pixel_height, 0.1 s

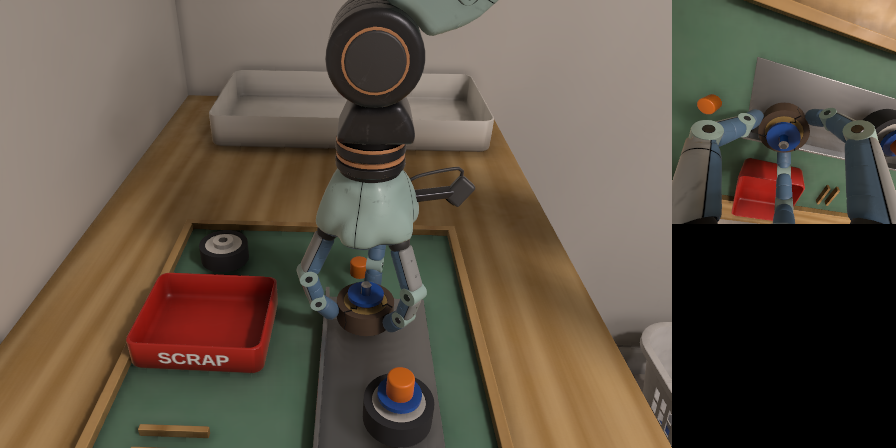R 33 367 432, 1 100 0, -28 0 -96, 52, tips 0 -34 147, 30 18 147, -29 17 146. Base. Camera 422, 0 54 84, 100 -1 0

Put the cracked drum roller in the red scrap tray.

R364295060500500500485t500511497i488492496m510494497 B500500500
